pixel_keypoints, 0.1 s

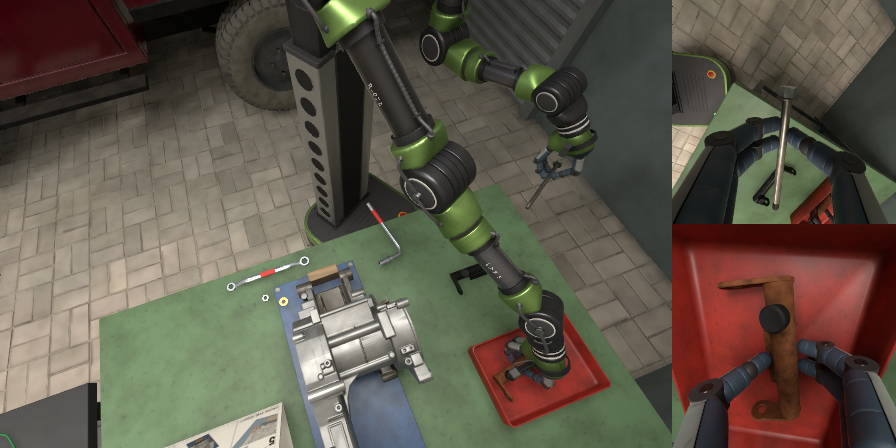R 454 342 790, 9 51 86, -48 -73 48, 27, tips 0 -22 144, 12 22 145, -12 22 145. L 563 -132 849, 16 51 84, 74 50 -44, 4, tips 0 10 143, 12 -11 145, -12 -11 145. Base. Camera 1682, -5 -44 -90

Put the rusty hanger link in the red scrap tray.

R707696499693723497676692501t500498500i500505501m500506501 L734373499715425501710421497t500480489i500518491m500519491 B500500500
